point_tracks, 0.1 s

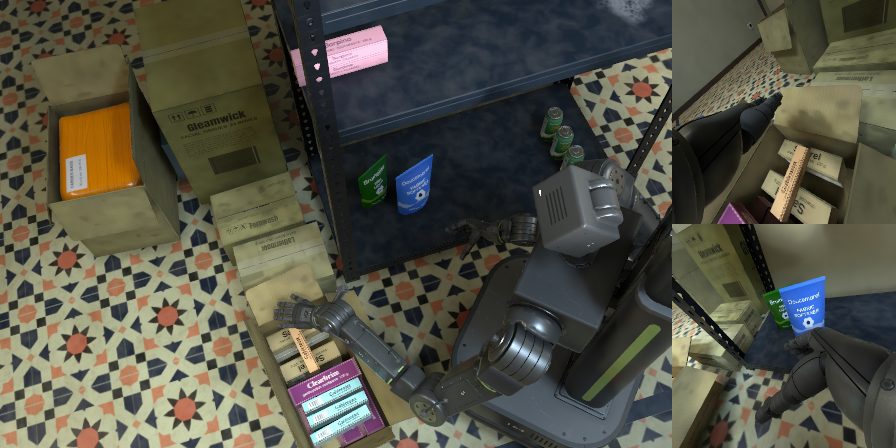R 324 51 1874, -67 61 42, -26 -72 64, 81, tips 13 -10 103, 18 89 104, 3 90 105, -11 90 102, -24 88 86. L -71 241 1835, 10 27 96, 97 18 -16, 24, tips 47 -87 63, 22 -120 81, 4 -126 89, -15 -122 82, -34 -104 72. Camera 1998, -9 -46 -88
0: (489.1, 214.5, 1.824)
1: (462.0, 255.9, 1.842)
2: (448.3, 228.3, 1.907)
3: (0.013, -0.010, 0.103)
4: (0.018, 0.089, 0.104)
5: (0.003, 0.090, 0.105)
6: (-0.011, 0.090, 0.102)
7: (-0.024, 0.088, 0.086)
10: (301.5, 307.0, 1.721)
11: (316.3, 315.9, 1.832)
12: (300.2, 312.5, 1.839)
13: (0.047, -0.087, 0.063)
14: (0.022, -0.120, 0.081)
15: (0.004, -0.126, 0.089)
16: (-0.015, -0.122, 0.082)
17: (-0.034, -0.104, 0.072)

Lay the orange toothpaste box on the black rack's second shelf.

0: (489.1, 214.5, 1.824)
1: (462.0, 256.0, 1.842)
2: (448.3, 228.3, 1.906)
10: (303.0, 316.6, 1.720)
11: (315.7, 317.7, 1.837)
12: (299.2, 316.9, 1.840)
15: (0.004, -0.129, 0.085)
16: (-0.015, -0.121, 0.082)
